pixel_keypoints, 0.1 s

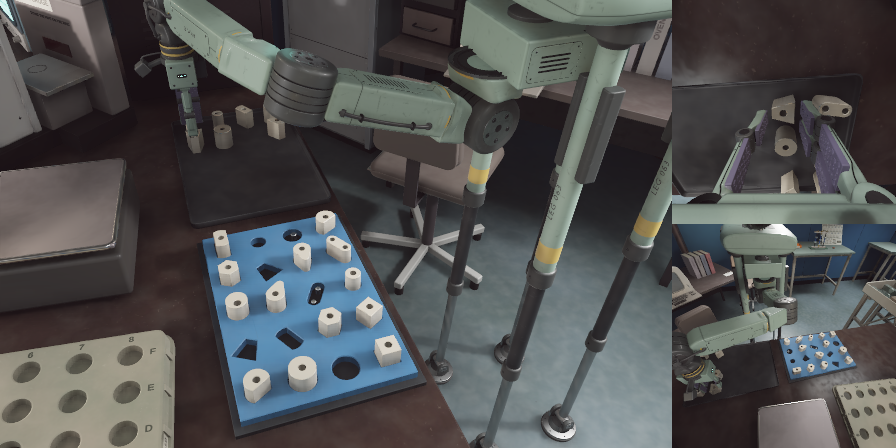R -300 -213 1181, 0 77 64, -23 -62 75, 41. Base. Camera 659, 0 -77 -64

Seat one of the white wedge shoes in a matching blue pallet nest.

R346268502356359502355337502 B500500500
